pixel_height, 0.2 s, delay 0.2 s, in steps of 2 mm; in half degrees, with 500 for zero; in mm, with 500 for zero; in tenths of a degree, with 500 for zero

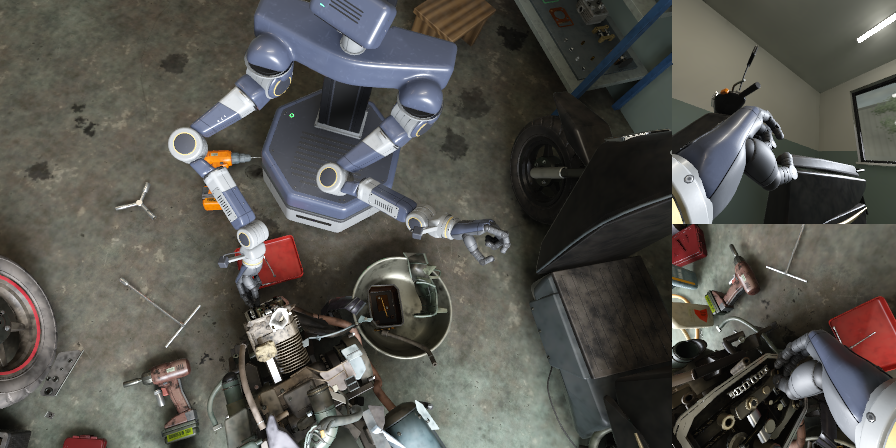R -96 1351 270, 40 43 -81, -57 81 16, 6, tips 16 35 124, 24 58 125, 5 53 125, -10 43 56, -22 42 51. L 511 964 315, 57 -4 -82, -40 86 -32, 12, tips 18 -28 106, 17 -66 108, 6 -43 74, -10 -40 66, -22 -39 60. Base. Camera 1641, 10 92 37, 99 -11 0

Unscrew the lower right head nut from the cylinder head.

R254302145500501499507t501497500i500504500m500504500r500500500l500500500 L500257338500500500501t500500500i500500500m500499499r500500500l500500500 B500500500
